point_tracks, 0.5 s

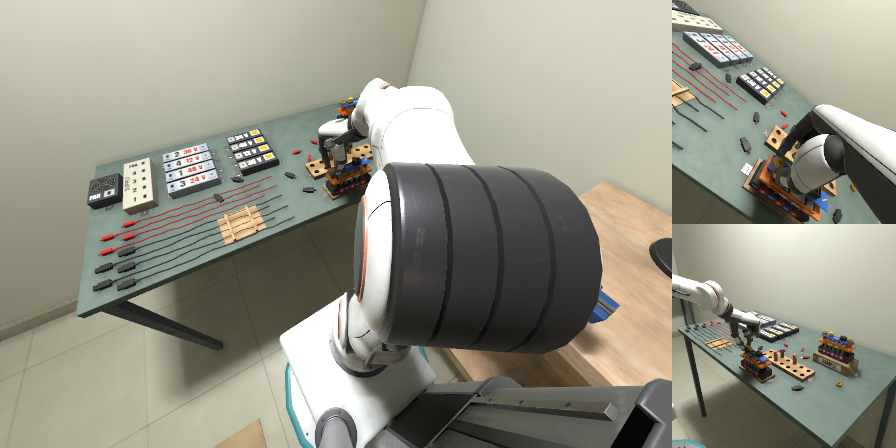R -10 -184 726, -4 54 84, -55 -71 44, 6, tips 17 47 177, 27 85 179, 9 63 99, -14 59 88, -31 58 79. Base. Camera 589, 0 -60 -80
0: (332.8, 133.5, 0.625)
1: (334.0, 168.4, 0.720)
2: (329.6, 163.6, 0.731)
3: (0.017, 0.047, 0.177)
4: (0.027, 0.085, 0.179)
5: (0.009, 0.063, 0.099)
6: (-0.014, 0.059, 0.088)
7: (-0.031, 0.058, 0.079)
base: (0.000, 0.000, 0.000)

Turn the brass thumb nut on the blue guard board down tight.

0: (332.6, 133.7, 0.624)
1: (334.5, 169.5, 0.718)
2: (328.8, 163.0, 0.733)
3: (0.022, 0.041, 0.177)
4: (0.022, 0.090, 0.178)
5: (0.009, 0.063, 0.098)
7: (-0.030, 0.058, 0.079)
